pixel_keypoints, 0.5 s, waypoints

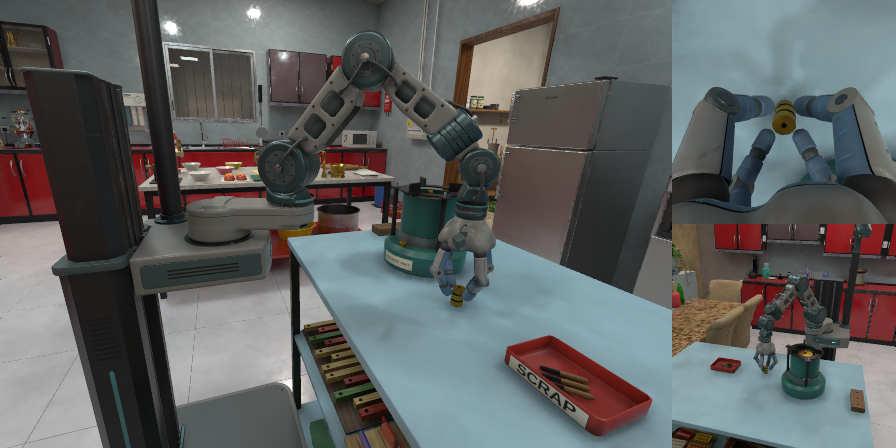R 269 137 691, -2 96 29, -24 -29 93, 38, tips 0 -28 157, 28 0 157, 0 28 157, -28 0 157. Base. Camera 374, 2 -96 -29

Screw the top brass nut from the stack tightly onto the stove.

R629516501629602507615586496t500504500i495500500m500496500r505500500 B500500500
